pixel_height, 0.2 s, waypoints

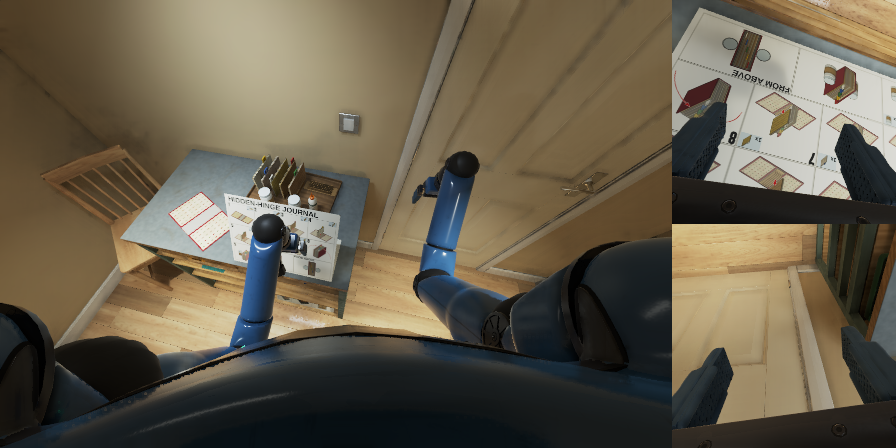R 330 636 477, 3 97 24, -99 0 11, 94. L -157 687 309, 2 98 19, -100 0 7, 94. Base. Head -6 59. Camera 890, 0 86 51, 100 0 0

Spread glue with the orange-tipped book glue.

R428199254500500500500 L288249204500500500500 B499495501
